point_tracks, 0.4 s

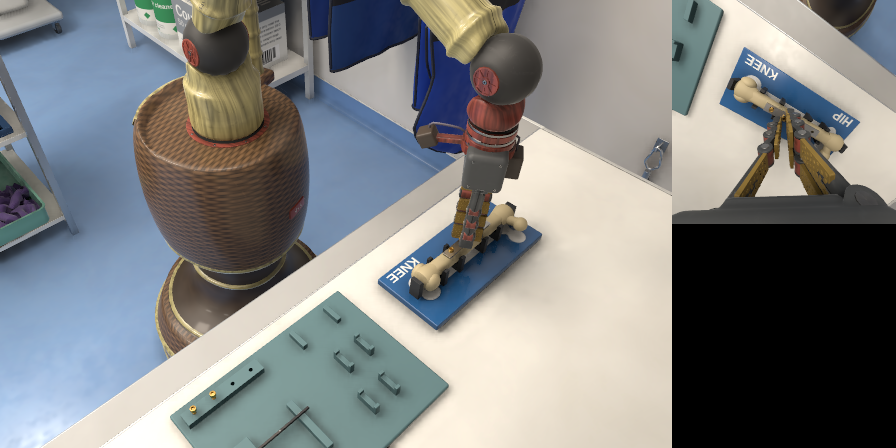R 198 14 894, 0 71 71, 22 -69 69, 7. Base. Camera 730, 0 -70 -72
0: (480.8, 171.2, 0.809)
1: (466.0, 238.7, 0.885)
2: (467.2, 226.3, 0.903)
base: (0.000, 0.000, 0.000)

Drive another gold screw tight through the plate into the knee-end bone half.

0: (478.9, 173.7, 0.807)
1: (454.5, 240.3, 0.884)
2: (475.5, 229.4, 0.900)
